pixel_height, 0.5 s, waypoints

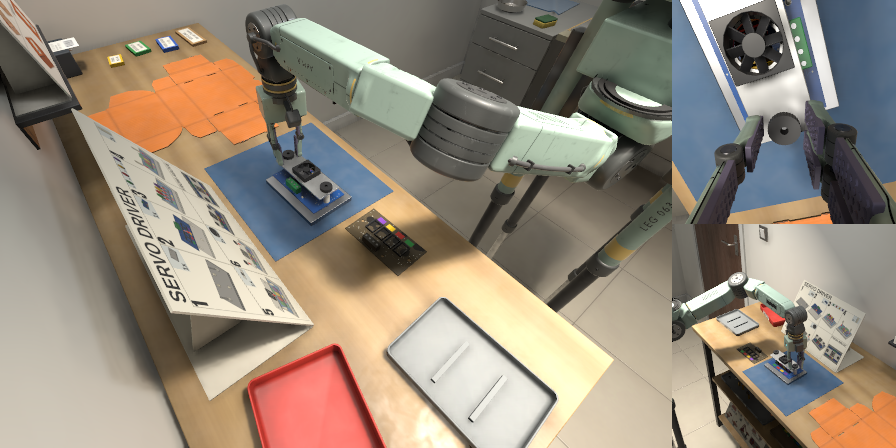R -101 483 593, 0 100 0, -92 0 -39, 33. Base. Camera 564, 1 78 62, 100 -1 0

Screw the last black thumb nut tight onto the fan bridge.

R287149082500547500487
